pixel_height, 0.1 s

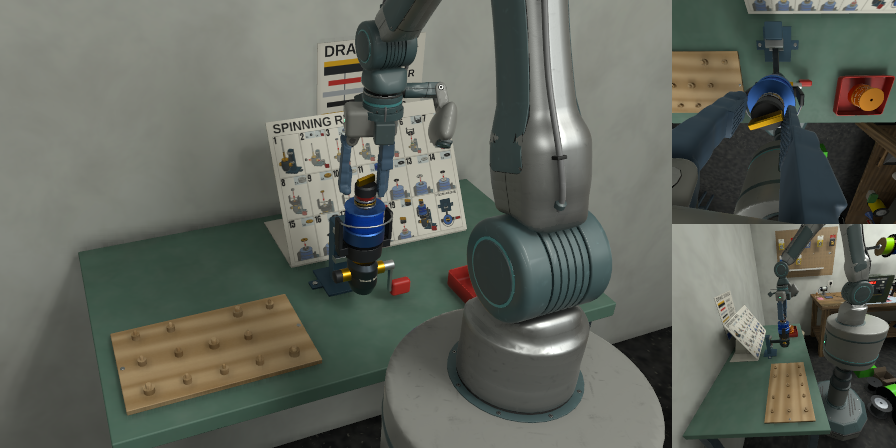R 81 568 1055, 0 100 1, 100 0 9, 46. Base. Camera 836, 1 52 85, 100 -2 0

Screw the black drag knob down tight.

R376185269500500500481 B500500500
